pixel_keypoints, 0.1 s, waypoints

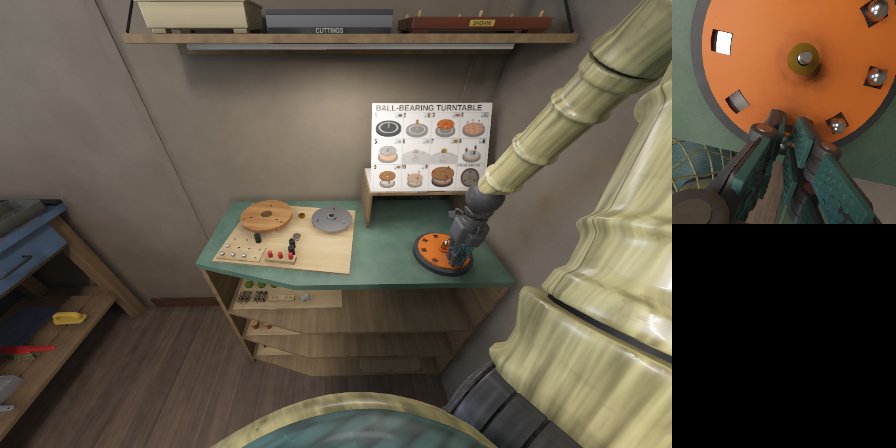R 384 108 745, -1 78 63, 100 2 -2, 11. Camera 614, 0 -78 -63

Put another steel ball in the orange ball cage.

R629510514613551512618552513
